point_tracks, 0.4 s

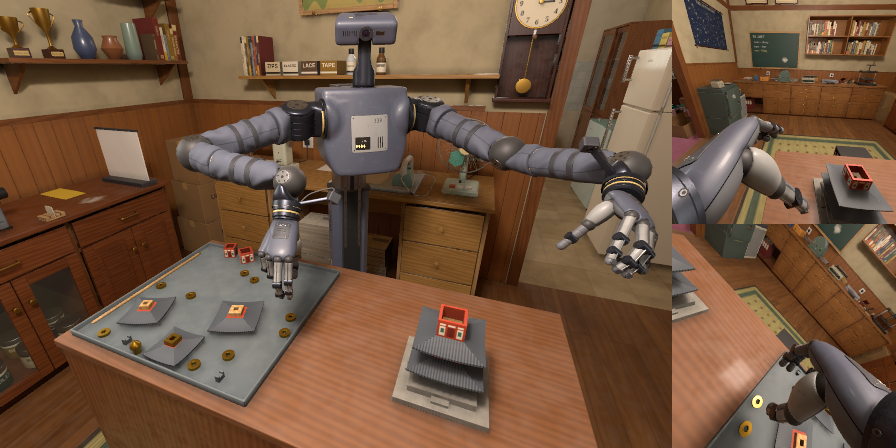R -100 128 725, 1 91 42, -14 42 -90, 58, tips 15 10 125, 24 83 126, 6 83 126, -10 40 66, -21 39 60. L 423 47 563, -66 74 11, -1 -16 99, 96, tips 15 12 123, 21 -106 124, 4 -106 125, -13 -107 122, -28 -104 102. Base. Camera 580, -1 -91 -42
0: (284.9, 232.6, 0.674)
1: (293.5, 272.1, 0.760)
2: (284.1, 292.8, 0.690)
3: (0.015, 0.010, 0.125)
4: (0.024, 0.083, 0.126)
5: (0.006, 0.083, 0.126)
6: (-0.010, 0.040, 0.066)
7: (-0.021, 0.039, 0.060)
10: (640.0, 197.2, 0.549)
11: (562.3, 243.2, 0.620)
12: (614.3, 259.8, 0.505)
13: (0.015, 0.012, 0.123)
14: (0.021, -0.106, 0.124)
15: (0.004, -0.106, 0.125)
16: (-0.013, -0.107, 0.122)
17: (-0.028, -0.104, 0.102)
base: (0.000, 0.000, 0.000)

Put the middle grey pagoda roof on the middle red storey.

0: (243.0, 241.8, 0.729)
1: (254.1, 277.7, 0.815)
2: (244.4, 297.4, 0.745)
3: (0.015, 0.010, 0.124)
7: (-0.022, 0.039, 0.059)
10: (639.9, 197.3, 0.549)
11: (562.3, 243.3, 0.620)
12: (614.3, 259.9, 0.505)
